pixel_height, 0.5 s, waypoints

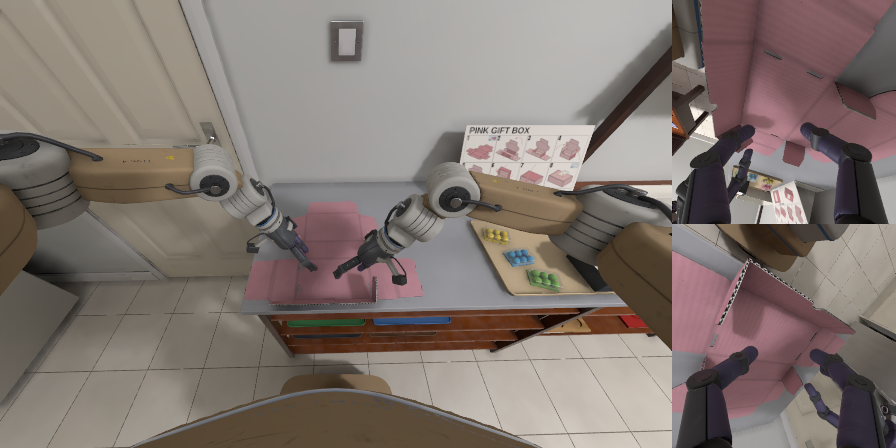R 37 502 281, -47 88 4, -78 -39 -49, 60, tips 0 -39 146, 0 38 147. L -75 502 327, 44 90 2, -41 18 89, 53, tips 0 27 146, 0 -42 147. Base. Head 0 49. Camera 606, 0 75 66, 100 0 0

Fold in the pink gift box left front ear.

R352268088525437491505t500498500i500502500 L297265114471431480489t500502500i500513499 B500500500
